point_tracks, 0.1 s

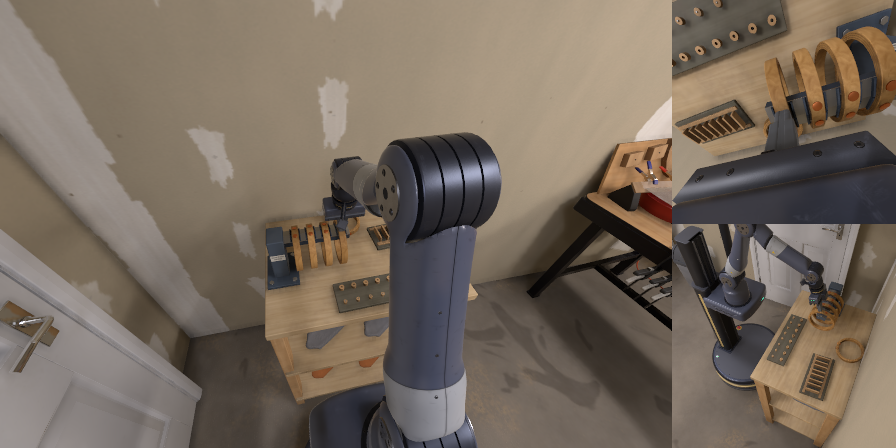R 16 8 759, -5 56 83, -98 13 -15, 0. Base. Head -10 43. Camera 711, 0 -73 -68
0: (343.6, 200.6, 0.659)
1: (343.7, 225.3, 0.760)
2: (337.2, 226.1, 0.757)
base: (0.000, 0.000, 0.000)
head: (-0.169, 0.749)

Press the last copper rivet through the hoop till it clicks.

0: (343.3, 204.3, 0.671)
1: (343.5, 228.5, 0.771)
2: (337.1, 229.3, 0.768)
